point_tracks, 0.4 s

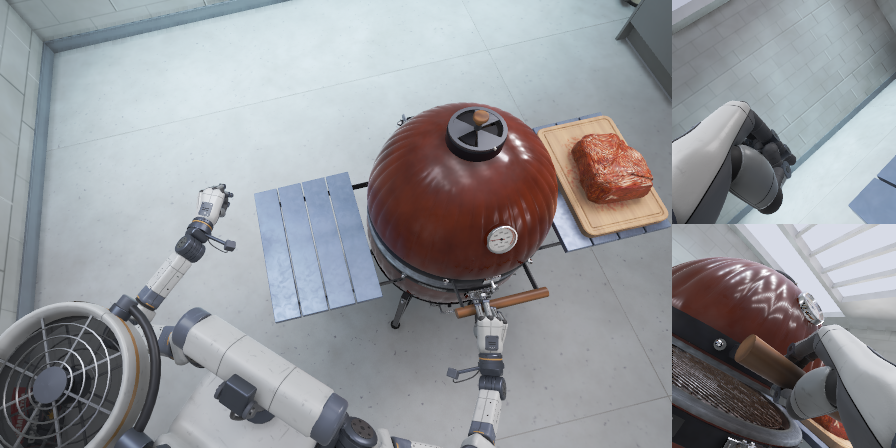R 401 224 1153, 5 -64 77, -5 -77 -64, 1, tips 15 39 123, 23 55 124, 6 55 123, -10 43 56, -22 42 50. L -322 -86 1235, 21 -29 93, -12 94 32, 0, tips 21 -44 80, 18 -46 124, 6 -44 74, -10 -40 66, -22 -38 60. Camera 2108, -7 -40 -91
0: (486.7, 338.7, 1.061)
1: (476.2, 304.8, 1.160)
2: (477.5, 299.9, 1.147)
3: (0.015, 0.039, 0.123)
4: (0.023, 0.055, 0.124)
5: (0.006, 0.055, 0.123)
6: (-0.010, 0.043, 0.056)
7: (-0.022, 0.042, 0.050)
10: (209.2, 204.4, 1.123)
11: (228.7, 197.6, 1.239)
12: (228.9, 191.3, 1.232)
13: (0.021, -0.044, 0.080)
14: (0.018, -0.046, 0.124)
15: (0.006, -0.044, 0.074)
16: (-0.010, -0.040, 0.066)
17: (-0.022, -0.038, 0.060)

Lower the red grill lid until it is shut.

0: (483.3, 341.7, 1.095)
1: (473.7, 309.0, 1.194)
2: (474.8, 304.5, 1.182)
3: (0.015, 0.048, 0.120)
4: (0.022, 0.047, 0.122)
5: (0.006, 0.052, 0.122)
6: (-0.011, 0.042, 0.056)
7: (-0.021, 0.042, 0.051)
10: (209.2, 204.5, 1.123)
11: (228.7, 197.7, 1.238)
12: (228.9, 191.3, 1.232)
14: (0.017, -0.047, 0.125)
16: (-0.010, -0.040, 0.067)
